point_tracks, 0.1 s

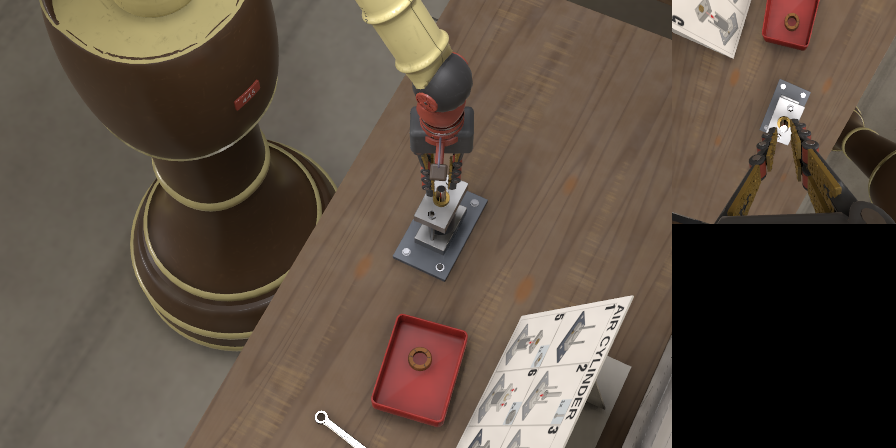R 167 -71 1772, 8 44 89, -100 -1 10, 21. Camera 1767, -8 -43 -90
0: (440.8, 139.3, 1.665)
1: (453.5, 178.0, 1.770)
2: (427.5, 177.7, 1.774)

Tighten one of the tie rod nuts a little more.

0: (450.2, 124.8, 1.686)
1: (461.6, 163.4, 1.792)
2: (435.9, 162.7, 1.796)
